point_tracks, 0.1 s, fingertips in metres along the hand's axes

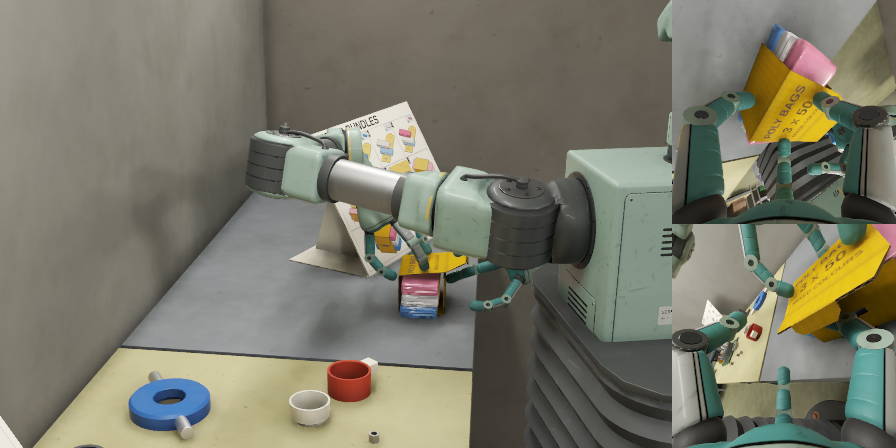R 222 94 1593, -93 30 -20, 16 85 49, 93, tips 0 -54 147, 47 27 147, -47 27 147. L 138 68 1653, 53 83 19, 55 -50 67, 74, tips 0 45 147, 39 -23 147, -39 -22 147. Base. Camera 674, -1 -95 -32
0: (524.4, 255.9, 1.617)
1: (459.6, 249.6, 1.565)
2: (465.8, 303.3, 1.621)
3 thumb: (0.000, -0.054, 0.147)
4 index: (0.047, 0.027, 0.147)
5 middle: (-0.047, 0.027, 0.147)
10: (377.3, 205.1, 1.630)
11: (424.3, 246.9, 1.684)
12: (398.7, 274.7, 1.621)
13 thumb: (0.000, 0.045, 0.147)
14 index: (0.039, -0.023, 0.147)
15 middle: (-0.039, -0.022, 0.147)
base: (0.000, 0.000, 0.000)

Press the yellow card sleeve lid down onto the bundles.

0: (521.5, 257.2, 1.618)
1: (456.7, 250.9, 1.566)
2: (463.0, 304.6, 1.622)
3 thumb: (0.000, -0.055, 0.147)
4 index: (0.048, 0.026, 0.147)
10: (387.2, 205.9, 1.628)
11: (426.9, 252.5, 1.688)
12: (399.9, 277.5, 1.624)
